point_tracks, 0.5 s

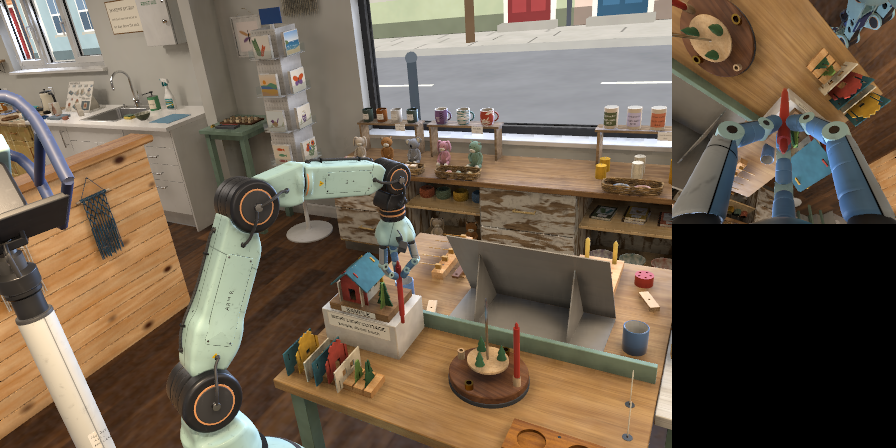R 153 118 1344, 14 90 41, -91 -5 41, 8, tips 0 -11 145, 10 5 145, -11 6 145. Base. Camera 987, -14 -90 -42
0: (393.2, 227.3, 1.294)
1: (403.1, 272.0, 1.339)
2: (392.3, 271.0, 1.350)
3: (0.000, -0.011, 0.145)
4: (0.010, 0.005, 0.145)
5: (-0.011, 0.006, 0.145)
base: (0.000, 0.000, 0.000)

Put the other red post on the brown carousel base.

0: (443.6, 239.1, 1.288)
1: (450.4, 283.7, 1.333)
2: (442.6, 282.2, 1.344)
3: (0.000, 0.002, 0.138)
4: (-0.008, -0.006, 0.132)
5: (0.007, -0.005, 0.133)
